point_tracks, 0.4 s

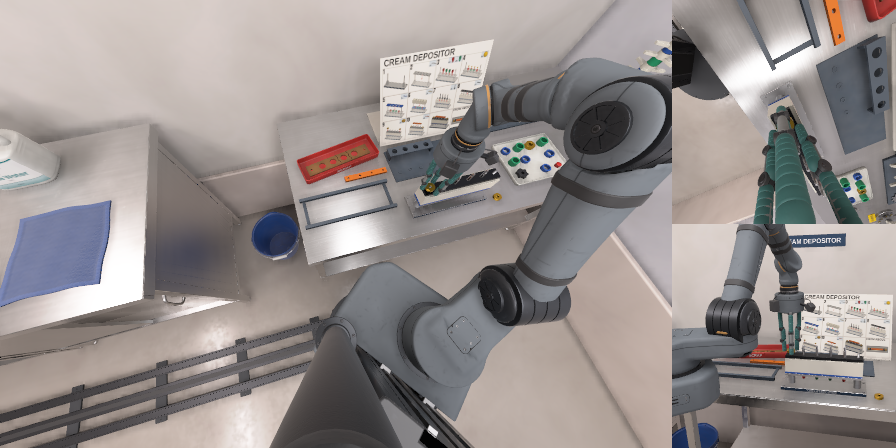R 303 -121 712, 1 37 93, -52 -79 32, 36. Base. Camera 765, 0 -36 -93
0: (448.0, 161.4, 0.600)
1: (436.4, 191.5, 0.703)
2: (424.8, 178.5, 0.720)
base: (0.000, 0.000, 0.000)

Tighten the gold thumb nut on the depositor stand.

0: (447.9, 161.3, 0.600)
1: (433.3, 189.5, 0.706)
2: (427.6, 180.3, 0.718)
